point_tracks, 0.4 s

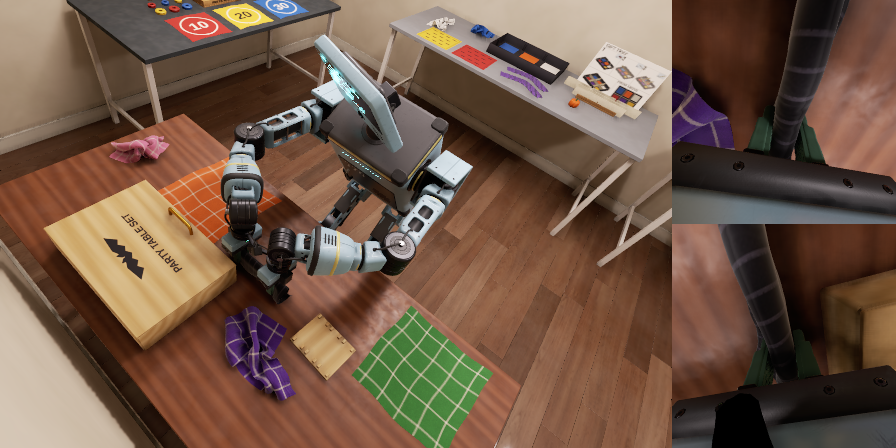R -292 99 1116, -22 63 75, -64 49 -60, 23. L -185 188 1079, -22 64 74, 63 -48 61, 23. Base. Camera 1005, 19 -62 -76
0: (241.5, 231.1, 1.027)
1: (246.0, 251.2, 1.129)
2: (234.9, 258.7, 1.104)
10: (277.3, 263.5, 0.991)
11: (278.4, 281.7, 1.093)
12: (267.8, 290.1, 1.066)
base: (0.000, 0.000, 0.000)

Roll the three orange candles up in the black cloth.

0: (248.4, 227.8, 1.045)
1: (246.6, 252.1, 1.135)
2: (237.2, 257.2, 1.108)
10: (282.9, 259.7, 1.006)
11: (278.5, 282.3, 1.095)
12: (269.4, 288.5, 1.069)
